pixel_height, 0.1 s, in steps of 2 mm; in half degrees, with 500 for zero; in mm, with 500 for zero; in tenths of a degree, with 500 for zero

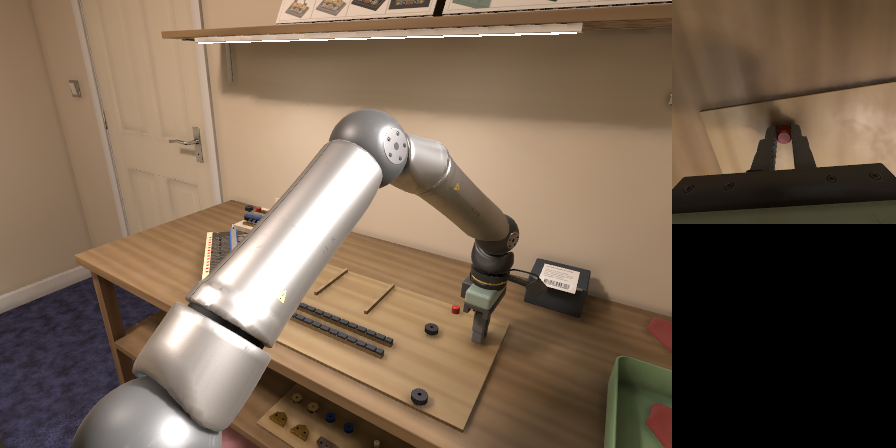R 296 519 672, 0 100 -1, -61 0 -79, 17. Base. Camera 1343, 0 38 92, 100 0 0

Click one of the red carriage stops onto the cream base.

R479329416500500500483
